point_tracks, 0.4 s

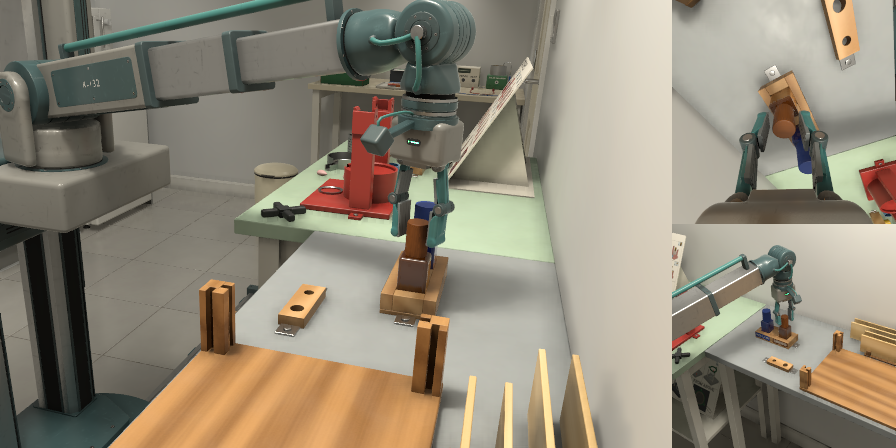R 100 5 734, -4 95 32, -76 -24 61, 38. Camera 345, 4 -94 -33
0: (426.0, 129.6, 0.695)
1: (437.8, 233.5, 0.717)
2: (397.5, 221.7, 0.752)

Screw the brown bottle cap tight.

0: (425.9, 129.4, 0.695)
1: (425.4, 228.2, 0.732)
2: (409.0, 226.3, 0.736)
